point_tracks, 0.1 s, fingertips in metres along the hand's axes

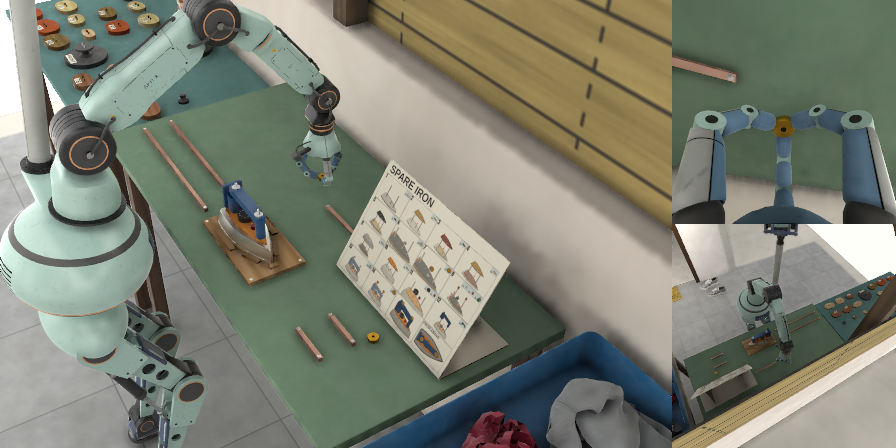R -35 -117 2057, 0 77 63, -29 -60 74, 21, tips 0 -19 132, 16 8 132, -16 9 132. Base. Camera 1246, 0 -78 -63
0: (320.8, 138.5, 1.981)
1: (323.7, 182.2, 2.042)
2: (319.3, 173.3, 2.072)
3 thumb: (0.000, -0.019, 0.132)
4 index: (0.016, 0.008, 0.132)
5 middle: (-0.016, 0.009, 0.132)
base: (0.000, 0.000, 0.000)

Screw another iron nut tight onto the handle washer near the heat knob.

0: (315.7, 125.6, 1.946)
1: (318.4, 168.7, 2.013)
2: (315.0, 163.1, 2.032)
3 thumb: (0.000, -0.016, 0.130)
4 index: (0.012, 0.007, 0.130)
5 middle: (-0.011, 0.007, 0.130)
